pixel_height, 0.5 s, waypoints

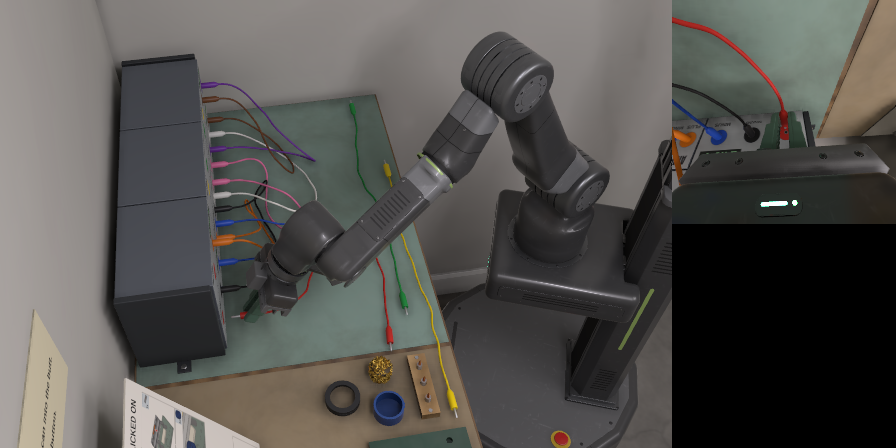R -154 1076 711, -49 87 -8, 16 0 -99, 11. Base. Camera 1130, -1 77 64, 100 1 0

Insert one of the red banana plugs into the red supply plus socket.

R233313053500500500489
